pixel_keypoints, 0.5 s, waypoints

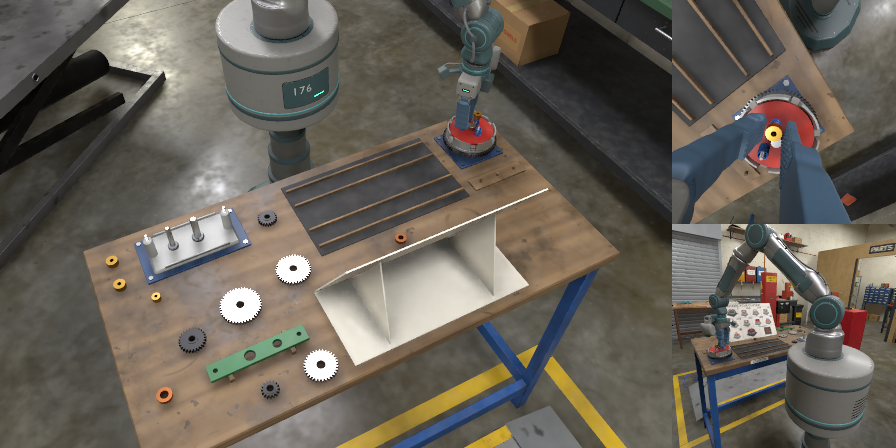R 327 -269 1520, 2 64 77, 43 -70 57, 24. Base. Camera 1084, -1 -64 -77

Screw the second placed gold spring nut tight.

R630282499629346501616334498
